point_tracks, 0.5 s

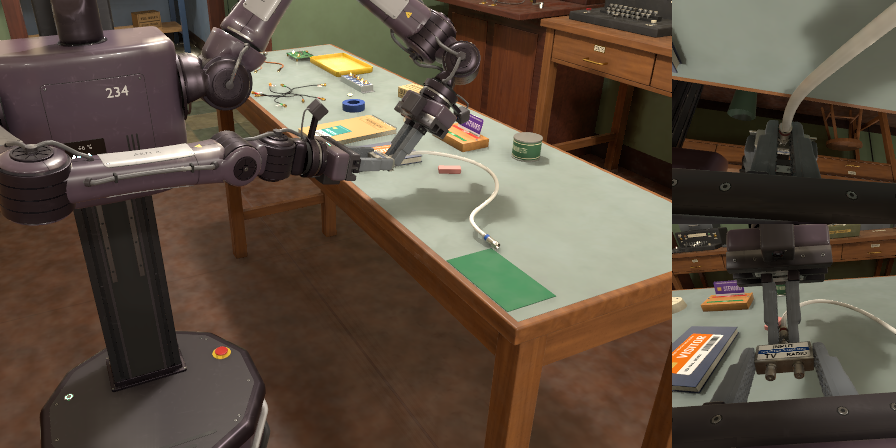R 73 -120 1141, 85 -4 52, 49 40 -77, 54. L 108 -125 1160, -58 81 8, 49 43 -76, 10. Camera 1312, -2 -88 -47
0: (318.1, 156.4, 1.078)
1: (364.5, 151.1, 1.169)
2: (386.4, 164.0, 1.112)
10: (431.6, 102.1, 1.150)
11: (398.0, 158.3, 1.148)
12: (388.8, 152.7, 1.171)

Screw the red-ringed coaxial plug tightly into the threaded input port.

0: (317.9, 156.0, 1.079)
1: (365.8, 151.4, 1.166)
2: (384.8, 162.7, 1.116)
10: (408.7, 109.1, 1.220)
11: (395.4, 153.0, 1.151)
12: (391.2, 158.7, 1.169)
